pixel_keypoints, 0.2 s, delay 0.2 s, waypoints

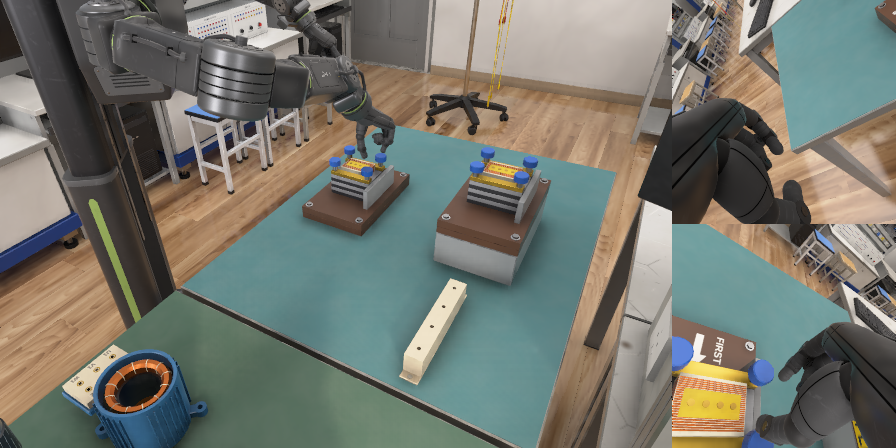R 82 -157 1036, 3 82 58, 87 -31 40, 22, tips 12 15 104, 13 63 105, 5 37 62, -8 34 55, -18 33 50. L -32 -442 1364, 4 81 58, -96 -13 25, 16, tips 14 -20 90, 14 -59 92, 5 -36 62, -8 -34 55, -18 -33 50. Base. Camera 617, -3 -81 -58

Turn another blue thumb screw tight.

R544312526538397518549384532t500499500i500500500m500500500r500500500l500500500 L486199500483265499493266501t500500500i501502500m500500500r500500500l500500499 B500500500
